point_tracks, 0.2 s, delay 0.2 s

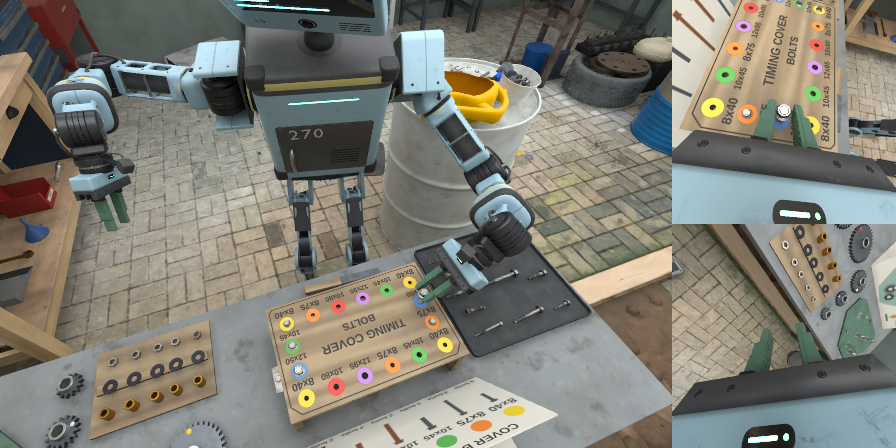R -501 -5 764, 7 90 42, -8 43 -90, 33. L 200 152 747, -70 63 34, -33 -71 63, 23. Base. Camera 838, -2 -64 -77
0: (97.2, 169.9, 0.713)
1: (124.0, 216.1, 0.788)
2: (108.4, 225.8, 0.740)
10: (469.0, 258.9, 0.706)
11: (419.6, 282.8, 0.761)
12: (429.1, 298.7, 0.734)
base: (0.000, 0.000, 0.000)

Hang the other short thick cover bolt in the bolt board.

0: (97.3, 169.9, 0.713)
1: (124.0, 216.1, 0.788)
2: (108.4, 225.8, 0.740)
10: (465.0, 266.3, 0.729)
11: (419.7, 293.0, 0.777)
12: (424.0, 300.4, 0.764)
